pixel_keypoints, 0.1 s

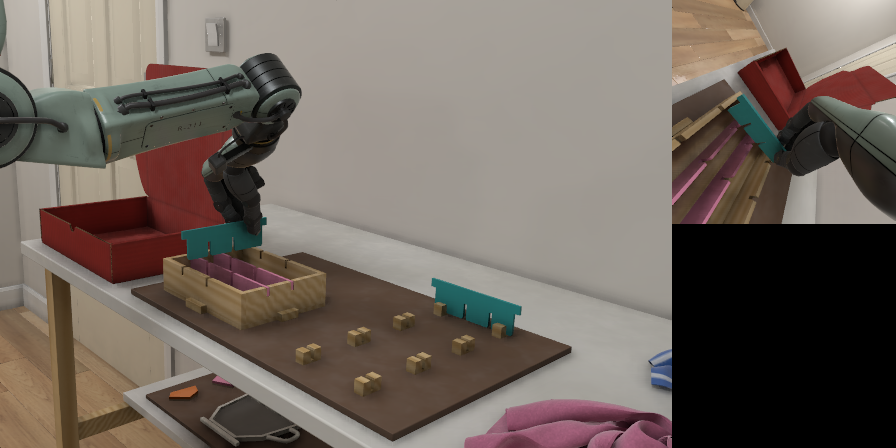R -135 -1 1095, 23 82 53, -70 -24 67, 0, tips 19 46 148, 30 64 150, 8 64 149, -14 52 67. Camera 375, 3 -97 -24

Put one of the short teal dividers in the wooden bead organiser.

R388400500416503501408499501t502517494i498491496m499492496r500500500
